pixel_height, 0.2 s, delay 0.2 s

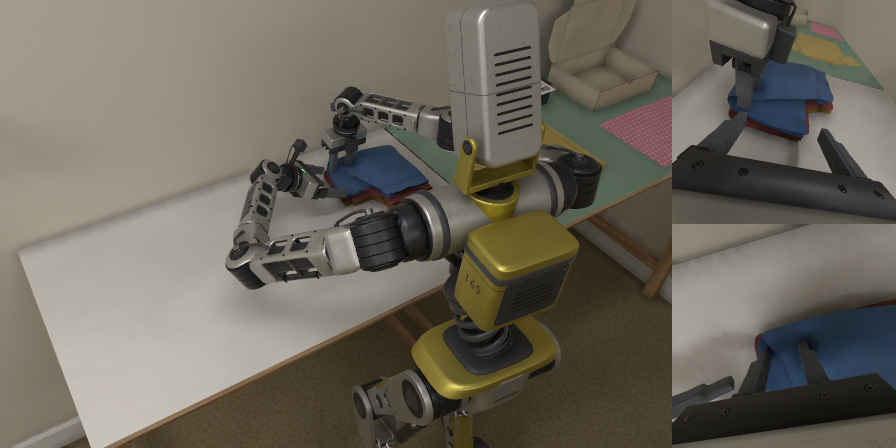R 53 1049 1391, -6 99 9, 84 1 54, 39. L 26 1029 1292, 74 45 50, 56 0 -83, 99. Base. Camera 1100, 3 67 74, 100 -4 0

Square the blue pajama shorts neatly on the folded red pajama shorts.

R342156075499500498494 L330181070 B500500500
